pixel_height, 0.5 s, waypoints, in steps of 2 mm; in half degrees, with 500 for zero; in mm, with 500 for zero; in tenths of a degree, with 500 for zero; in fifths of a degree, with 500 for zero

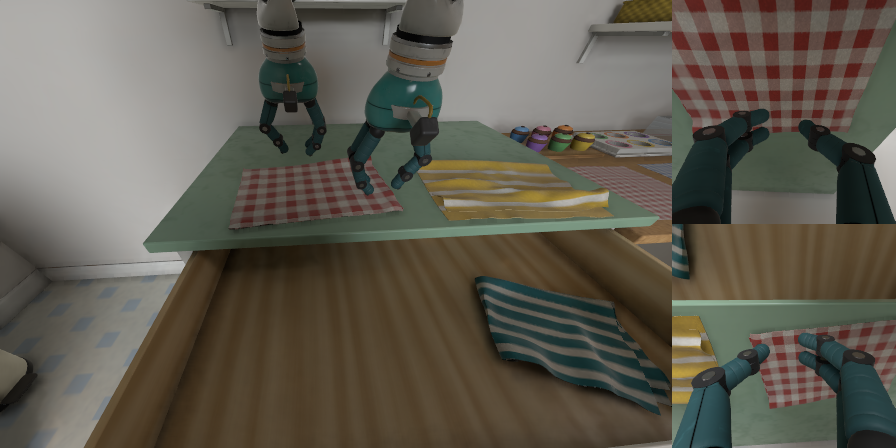R 73 175 313, -6 99 16, -99 -4 -13, 31, tips 0 -25 145, 12 24 146, -12 24 146. L -78 165 436, -4 97 24, -99 -1 -12, 32, tips 0 25 146, 12 -24 147, -12 -24 147. Base. Head 17 40. Camera 1054, 0 64 76, 100 0 0

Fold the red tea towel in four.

R314189423497496493500t500500500i500500500m500499500 L305152425488494500501t500501500i500499500m500500500
